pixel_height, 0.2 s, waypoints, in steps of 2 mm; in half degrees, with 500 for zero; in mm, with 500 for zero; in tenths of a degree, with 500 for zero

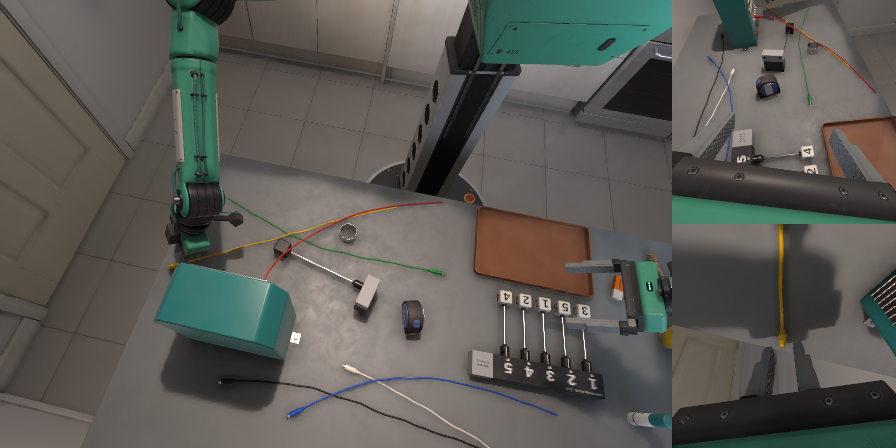R -335 826 304, -43 87 -22, 46 0 -89, 22. L 448 653 170, -79 59 17, 37 24 90, 110. Base. Camera 1662, 3 91 42, 100 -3 0

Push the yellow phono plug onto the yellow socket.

R180253417500500500500 L572293504 B500500500
